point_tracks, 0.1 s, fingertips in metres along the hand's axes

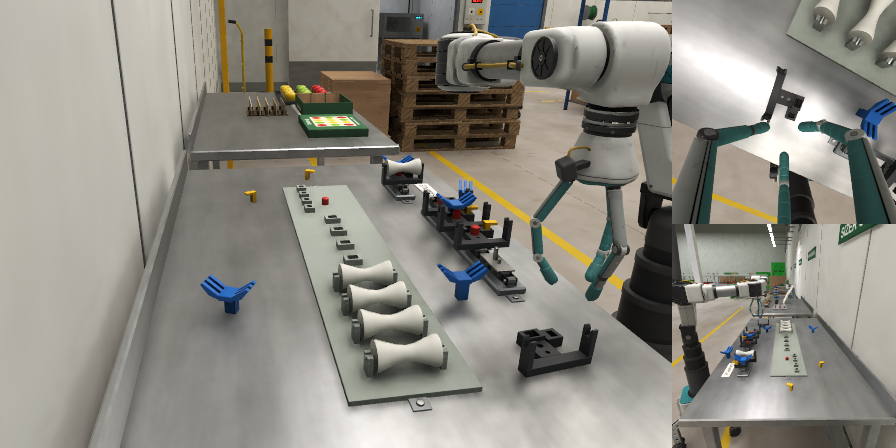R 328 77 734, -1 93 37, -13 -37 92, 50, tips 0 -31 200, 27 16 199, -27 16 199. Base. Camera 438, 2 -93 -37
0: (593.8, 195.6, 0.689)
1: (592.0, 292.1, 0.701)
2: (564.1, 268.0, 0.766)
3 thumb: (0.000, -0.031, 0.200)
4 index: (0.027, 0.016, 0.199)
5 middle: (-0.027, 0.016, 0.199)
base: (0.000, 0.000, 0.000)

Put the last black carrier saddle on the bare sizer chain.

0: (577.1, 220.0, 0.662)
1: (579.6, 319.8, 0.674)
2: (543.2, 293.5, 0.737)
3 thumb: (0.000, -0.032, 0.200)
